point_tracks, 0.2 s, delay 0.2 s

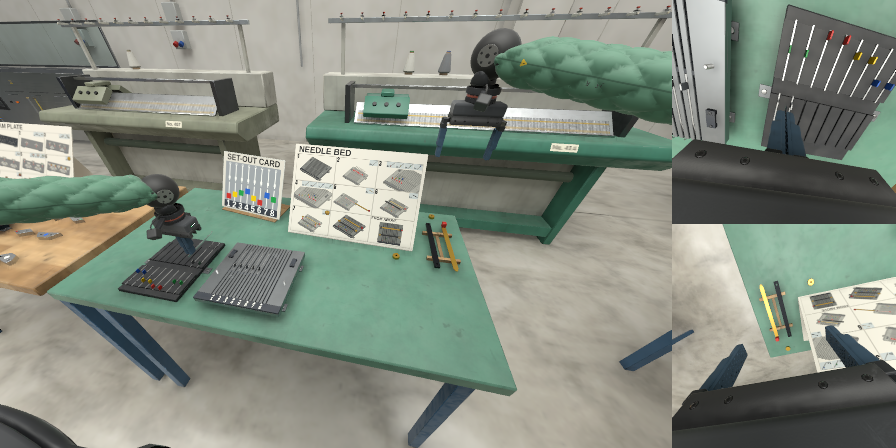R 333 -187 613, 0 80 60, -98 -12 16, 110. L -460 80 732, 0 79 61, -98 -12 15, 1. Base. Head 12 37. Camera 590, 0 -80 -60
0: (478.2, 101.3, 0.541)
1: (488.2, 153.9, 0.603)
2: (435.5, 150.4, 0.624)
10: (172.5, 217.7, 0.659)
11: (185.8, 248.1, 0.734)
12: (191.6, 249.0, 0.731)
base: (0.000, 0.000, 0.000)
head: (0.202, 0.639)

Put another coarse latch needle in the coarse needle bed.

0: (478.4, 101.7, 0.543)
1: (488.3, 154.1, 0.604)
2: (435.7, 150.5, 0.625)
10: (209.2, 223.0, 0.637)
11: (219.5, 253.3, 0.713)
12: (225.4, 254.2, 0.710)
base: (0.000, 0.000, 0.001)
